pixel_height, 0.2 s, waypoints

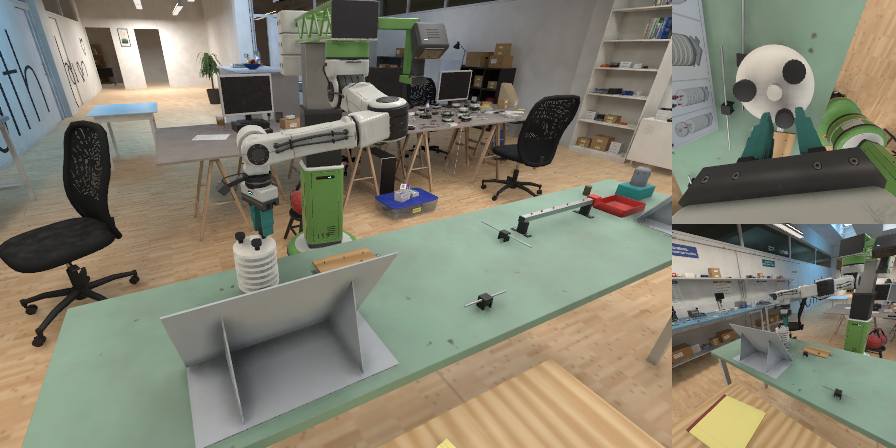R -191 420 802, 0 100 0, -71 0 70, 32. Base. Camera 616, 0 45 89, 100 0 0

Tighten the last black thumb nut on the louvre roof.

R262227195500501500502 B500500500
